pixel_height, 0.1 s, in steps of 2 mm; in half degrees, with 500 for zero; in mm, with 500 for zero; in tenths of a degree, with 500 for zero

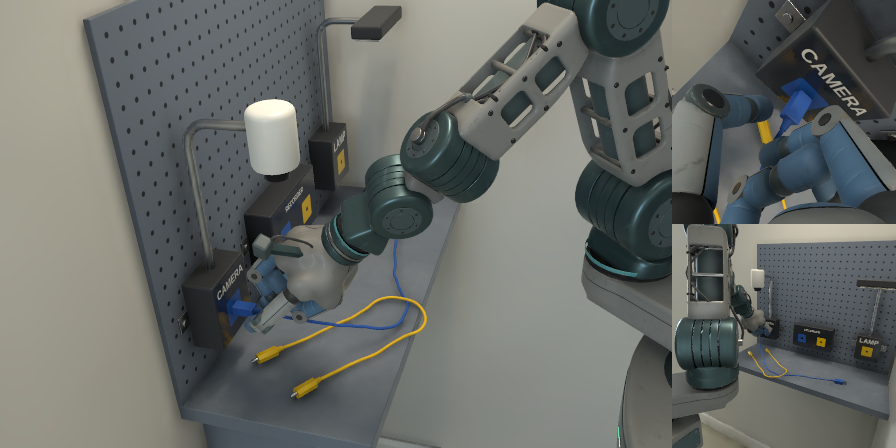R -131 540 727, -67 71 22, 32 0 95, 26, tips 0 -25 157, -14 0 131, 0 20 157, 23 0 97. Base. Camera 1464, -3 50 87, 100 7 0

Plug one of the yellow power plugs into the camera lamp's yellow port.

R264308463500500500499t500501500i498500498m500500500r500500502 B500500500
